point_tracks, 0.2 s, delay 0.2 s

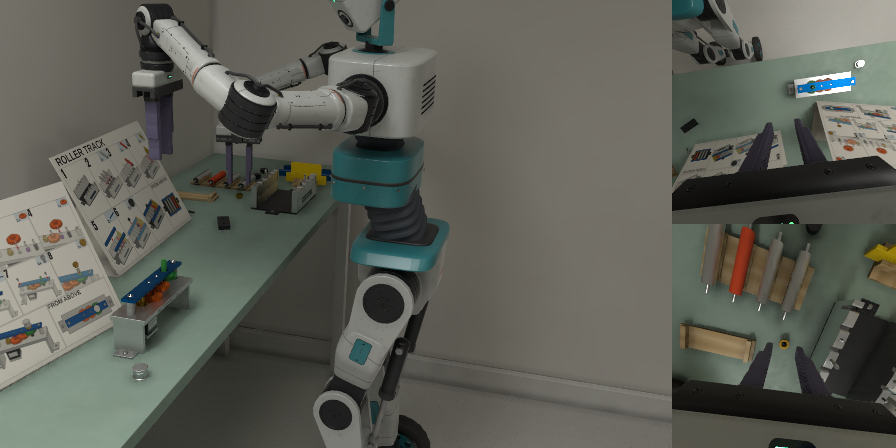R -289 -132 2315, -4 94 33, 100 6 -4, 42. L -356 -149 1577, -4 94 33, -24 31 -92, 40. Base. Camera 719, 4 -94 -33
0: (238.3, 139.7, 2.275)
1: (228.0, 178.4, 2.317)
2: (248.5, 179.6, 2.314)
10: (157.7, 90.9, 1.538)
11: (153.3, 153.2, 1.550)
12: (166.5, 146.6, 1.604)
base: (0.000, 0.000, 0.000)

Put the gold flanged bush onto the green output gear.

0: (238.2, 150.1, 2.286)
1: (228.0, 188.5, 2.328)
2: (248.4, 189.6, 2.325)
10: (157.7, 91.0, 1.538)
11: (153.3, 153.2, 1.550)
12: (166.4, 146.7, 1.604)
